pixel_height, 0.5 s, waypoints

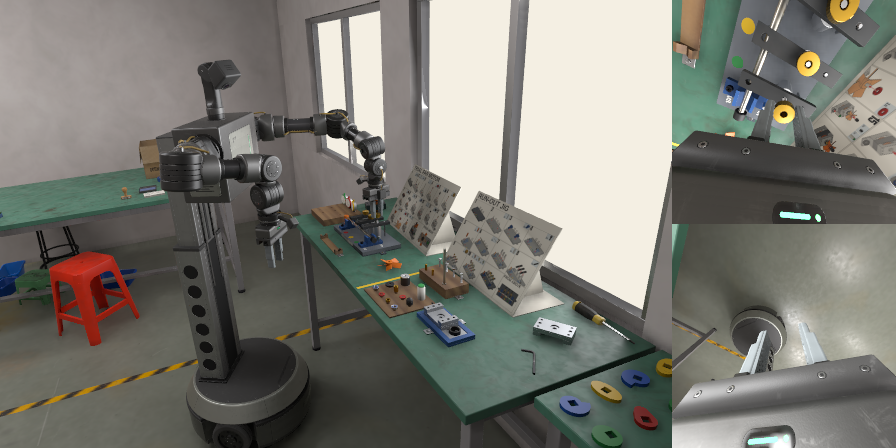R -224 592 1262, 0 100 0, -34 0 -94, 41. L 126 680 1843, 0 100 0, 82 0 58, 27. Base. Camera 810, -3 36 93, 100 7 0

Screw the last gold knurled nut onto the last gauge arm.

R274259217 L376214123500500500473 B500500500
